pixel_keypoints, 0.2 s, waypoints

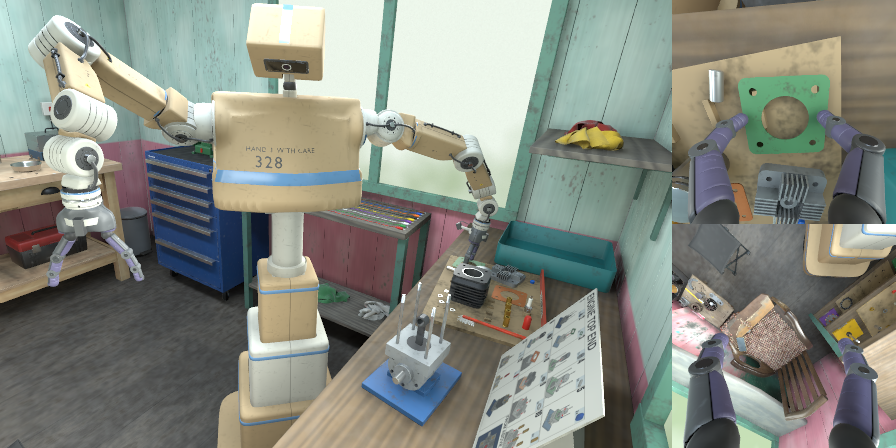R -462 102 747, -6 93 36, 97 -3 24, 126, tips 0 -74 146, 0 74 147. L 512 145 1492, -15 90 41, 55 -27 79, 82, tips 0 47 146, 0 -51 146. Base. Camera 1519, 6 -93 -36

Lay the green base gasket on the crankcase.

R251491500219581500303573500i500500500 L640513500633550495628560505t500485499i500526498 B500500500
